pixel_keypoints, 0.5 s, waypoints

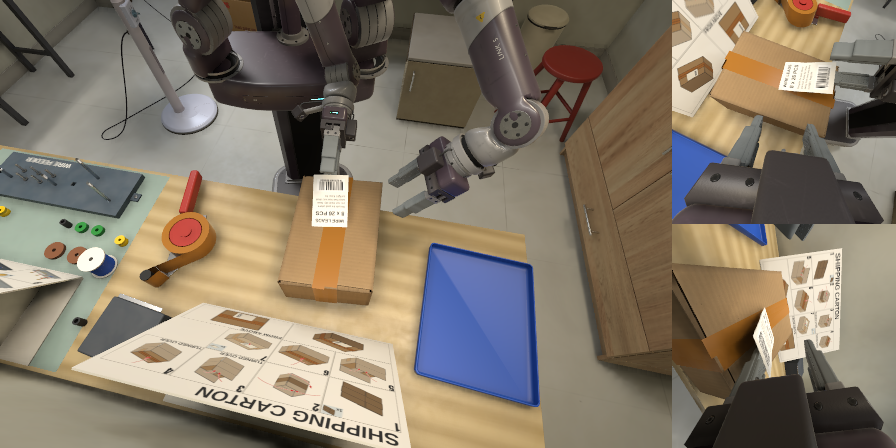R -15 -108 640, -13 98 -13, -5 -14 -99, 56. L 122 -54 585, -62 40 68, -4 -88 48, 59. Base. Camera 680, -1 -48 -88

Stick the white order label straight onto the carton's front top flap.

R473322483468413493462393475 L562461564523471570520525570 B500499501
